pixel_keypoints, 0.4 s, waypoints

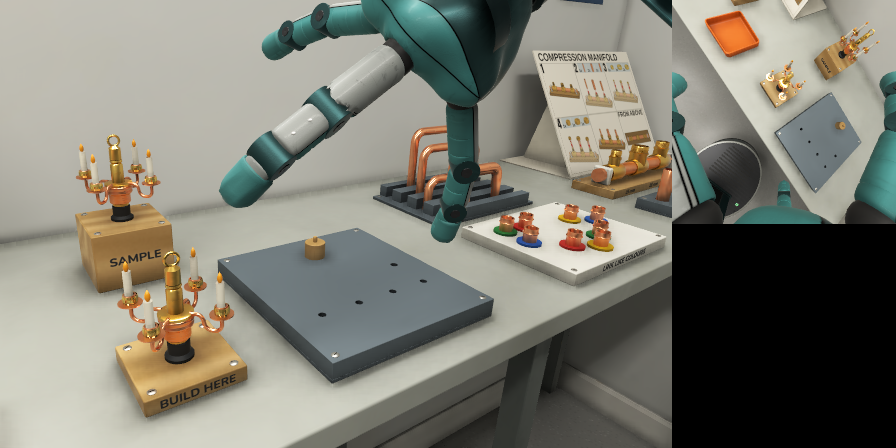R -11 -43 348, -63 60 49, 39 -30 87, 148, tips 0 -108 135, 94 55 138, -94 55 138. Camera 286, 4 -93 -36

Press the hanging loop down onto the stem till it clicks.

done
